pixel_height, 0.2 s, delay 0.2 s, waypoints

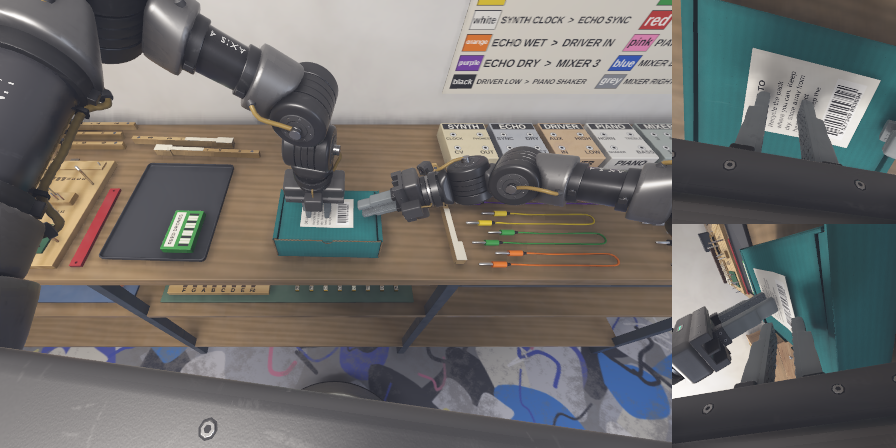R 63 505 394, -90 44 3, 44 90 -1, 16. L -39 520 396, 0 99 14, 100 0 -3, 28. Base. Head 7 55. Camera 603, 0 82 57, 100 0 0

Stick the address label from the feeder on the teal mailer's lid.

R372207099500500500500 L317212079500500500499 B500500499 E503498
